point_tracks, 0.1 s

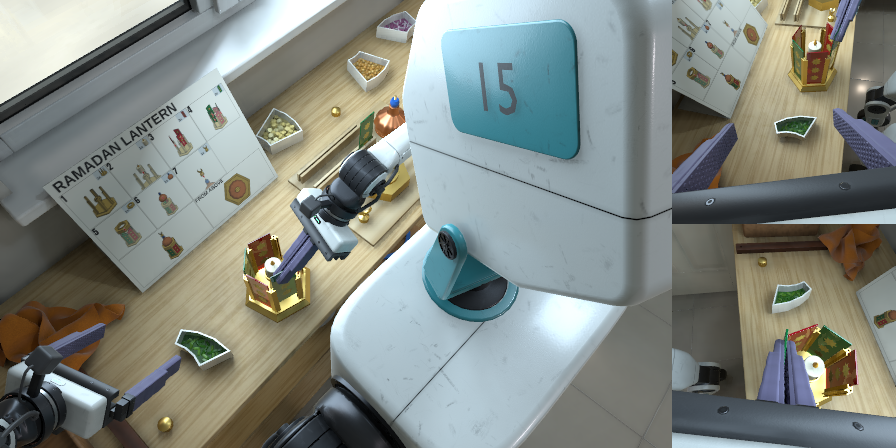R -99 95 885, -55 68 48, -52 -73 43, 2. L -314 194 738, 25 -16 96, 93 32 -19, 128. Base. Camera 978, 0 -51 -86
0: (316.1, 230.8, 0.827)
1: (284.7, 278.7, 0.880)
2: (279.1, 269.5, 0.889)
10: (73.7, 385.5, 0.623)
11: (174.6, 365.9, 0.724)
12: (93.7, 330.7, 0.752)
base: (0.000, 0.000, 0.000)

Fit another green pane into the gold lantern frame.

0: (316.7, 238.2, 0.850)
1: (285.9, 284.1, 0.904)
2: (280.9, 275.9, 0.912)
10: (73.7, 385.6, 0.623)
11: (174.6, 365.9, 0.724)
12: (93.7, 330.7, 0.752)
